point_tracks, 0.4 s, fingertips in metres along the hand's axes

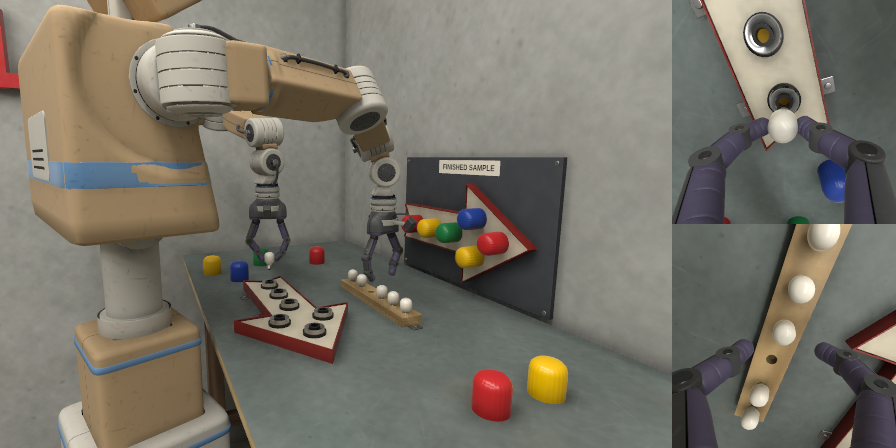R 109 114 967, 0 99 16, -74 11 -67, 54, tips 0 -35 146, 0 35 147. L -170 81 1041, 0 99 16, -98 3 -18, 20, tips 0 18 145, 0 -19 147. Base. Camera 351, 0 -99 -16
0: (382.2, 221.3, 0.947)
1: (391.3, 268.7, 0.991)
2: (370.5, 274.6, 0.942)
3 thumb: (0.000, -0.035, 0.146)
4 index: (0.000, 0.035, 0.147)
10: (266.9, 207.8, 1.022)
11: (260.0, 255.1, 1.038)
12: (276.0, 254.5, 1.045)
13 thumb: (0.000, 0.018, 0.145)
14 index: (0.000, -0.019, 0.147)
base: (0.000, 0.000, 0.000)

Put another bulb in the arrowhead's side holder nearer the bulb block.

0: (381.8, 236.1, 0.953)
1: (388.8, 283.3, 0.992)
2: (372.5, 288.5, 0.953)
3 thumb: (0.000, -0.026, 0.146)
4 index: (0.000, 0.027, 0.147)
10: (266.9, 207.9, 1.022)
11: (263.0, 255.0, 1.039)
12: (273.0, 254.6, 1.043)
13 thumb: (0.000, 0.007, 0.142)
14 index: (0.000, -0.003, 0.141)
